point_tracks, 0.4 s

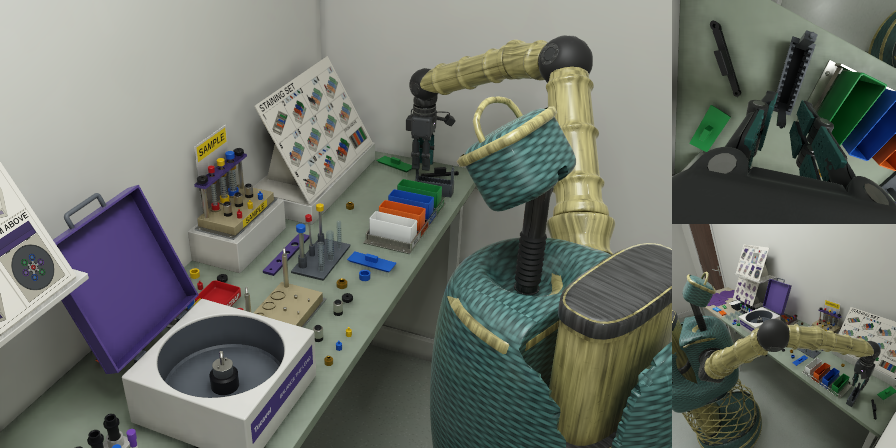R 249 -182 2276, 3 86 51, -33 49 -81, 30. Base. Camera 1922, -2 -86 -52
0: (423.1, 121.0, 2.215)
1: (423.8, 155.9, 2.296)
2: (419.6, 163.3, 2.256)
base: (0.000, 0.000, 0.000)

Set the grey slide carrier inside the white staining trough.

0: (422.9, 127.1, 2.224)
1: (423.7, 161.7, 2.306)
2: (419.5, 169.1, 2.266)
